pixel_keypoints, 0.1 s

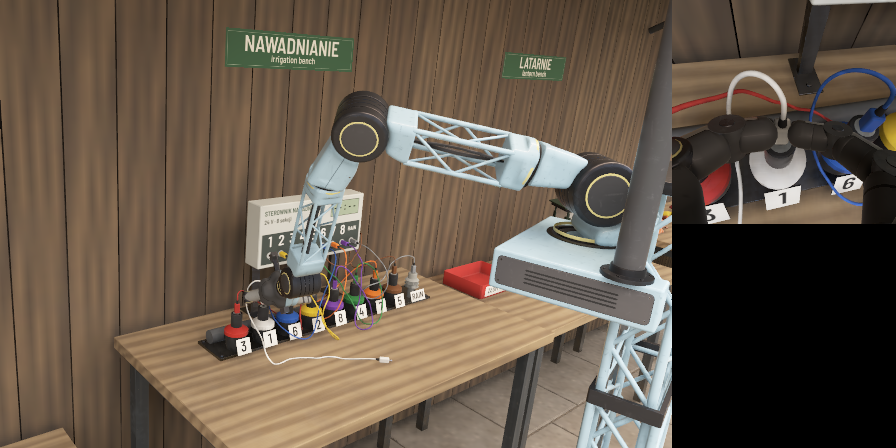R -205 208 1824, -42 24 87, 89 -9 45, 7, tips 0 -17 157, 30 126 155, 0 13 159, -30 126 155. Camera 868, 8 -96 -28

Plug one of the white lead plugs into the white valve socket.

R442601501425610502431609500t500517490i500500500m500474483r500500500
